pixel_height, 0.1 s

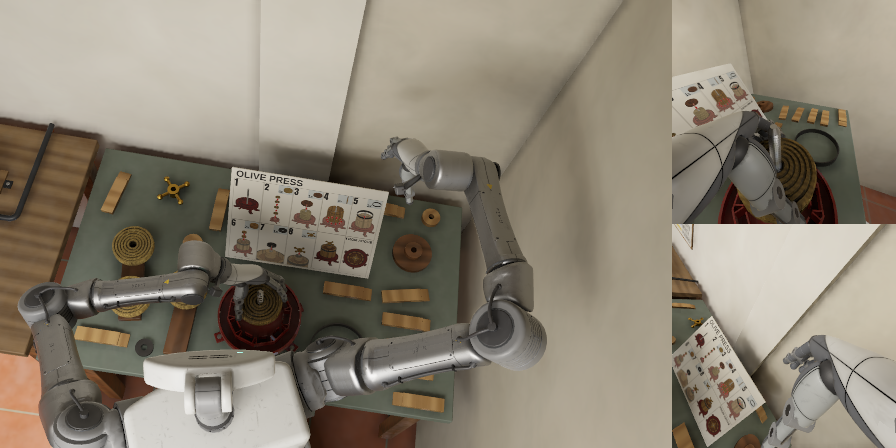R 280 1250 717, 0 100 0, -31 0 95, 104, tips 9 -10 133, 25 112 135, 7 113 135, -11 113 131. L -9 1583 511, 28 83 -48, -86 0 -51, 104, tips 9 11 132, 26 -110 134, 7 -112 134, -10 -113 132. Base. Camera 1769, 10 90 43, 99 -11 0

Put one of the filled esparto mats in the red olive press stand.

R396176519500500500500t500500500i500500500 L261311141500500500487t493478501i498532502m500520500r501508502
